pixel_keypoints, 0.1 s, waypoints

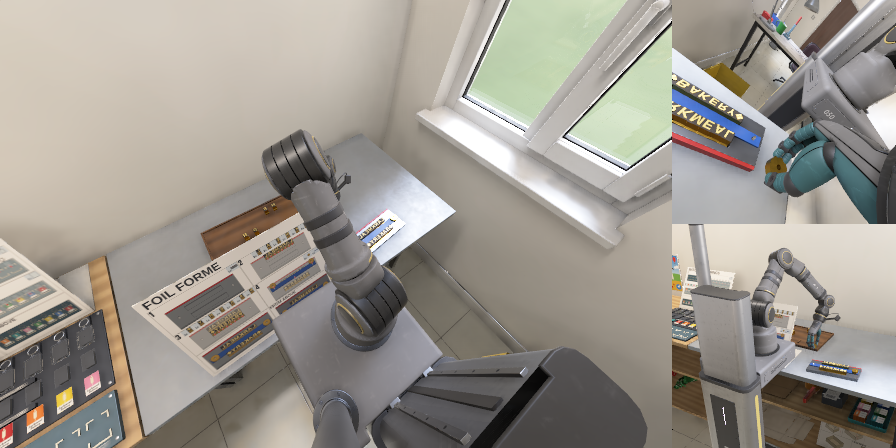R 13 21 786, 0 53 84, 36 79 -50, 20, tips 13 22 105, 20 54 105, 6 55 105. Base. Head -34 58. Camera 765, 0 -54 -84

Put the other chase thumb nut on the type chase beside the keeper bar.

R513486497511512493511522501t501510498i500496499m500495498 B500499500
